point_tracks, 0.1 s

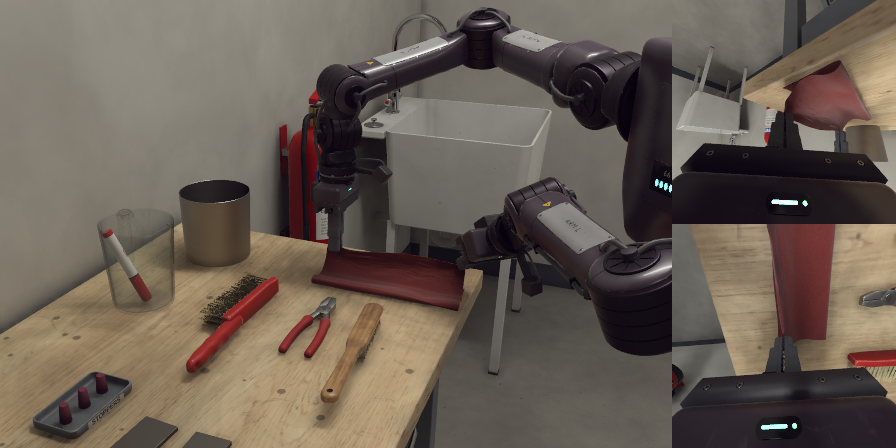R -1 35 1315, -3 94 33, -35 30 -89, 2. L 224 66 1236, -32 35 88, -92 11 -38, 1. Camera 582, 1 -93 -38
0: (336.4, 179.2, 1.275)
1: (336.7, 240.5, 1.325)
2: (332.5, 244.4, 1.305)
10: (502.3, 238.1, 1.131)
11: (460.1, 262.1, 1.232)
12: (470.5, 260.4, 1.240)

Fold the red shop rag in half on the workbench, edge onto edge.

0: (334.6, 175.3, 1.265)
1: (335.2, 236.8, 1.316)
2: (331.2, 240.6, 1.298)
10: (501.1, 235.9, 1.120)
11: (459.8, 259.6, 1.223)
12: (469.8, 257.9, 1.231)
